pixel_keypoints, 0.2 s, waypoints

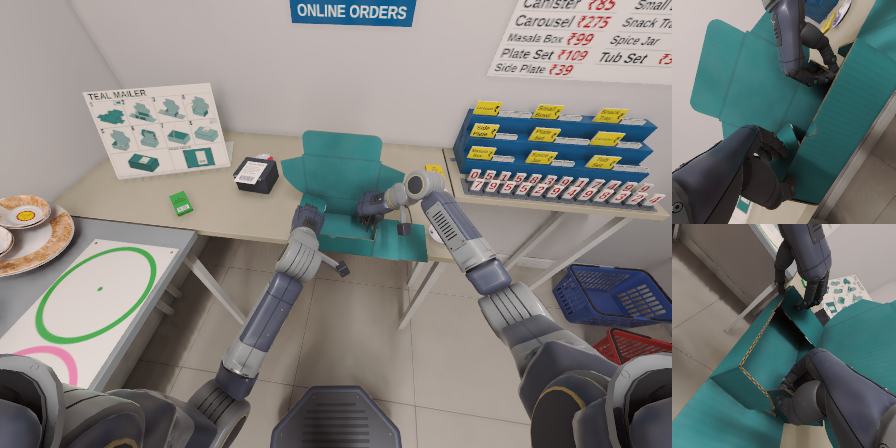R 100 -4 751, 6 44 90, -97 -18 15, 0, tips 13 39 123, 17 52 122, 2 50 124, -12 51 120, -28 53 109. L -84 17 691, -33 19 92, -37 87 -32, 34, tips 15 -29 123, 21 -76 125, 5 -80 124, -12 -86 122, -28 -87 109. Base. Head 0 50. Camera 1470, 0 -64 -77

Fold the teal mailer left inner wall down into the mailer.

R534468505534499504528498504t500521491i503486493m503490494r500500500l500501500 L481494508467517509474496505t500502500i500504499m500506500r500515500l500514500
